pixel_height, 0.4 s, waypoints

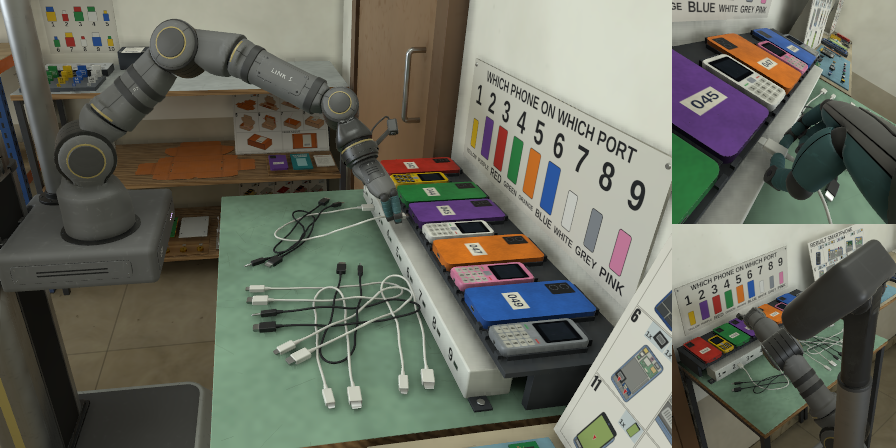R 110 435 846, 35 93 6, 19 -1 -98, 2, tips 15 27 90, 15 48 92, 6 37 55. Base. Camera 502, 1 46 89, 100 -1 0

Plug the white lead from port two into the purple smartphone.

R401219067500499500498t501504499i501496498m500500500
